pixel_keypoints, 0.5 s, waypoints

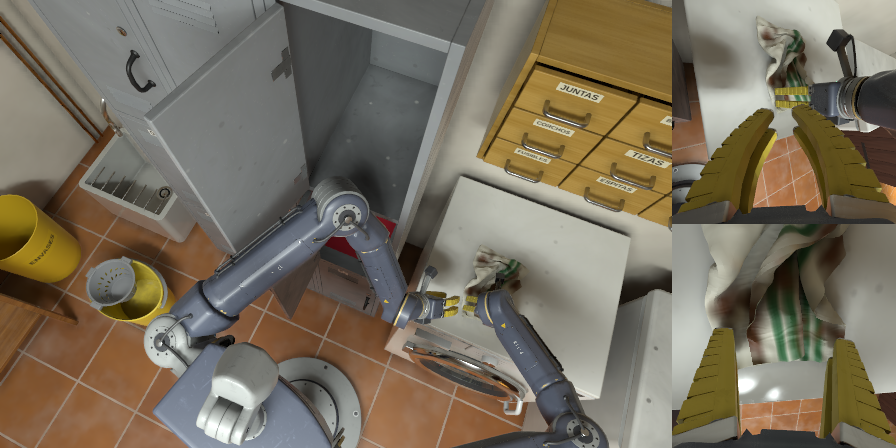R 478 273 1356, 26 23 94, 90 30 -33, 110. L 325 224 1256, 71 6 71, 70 12 -71, 22. Camera 2229, -1 -39 -92

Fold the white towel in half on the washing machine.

R666633496 L588619500617616502606613498
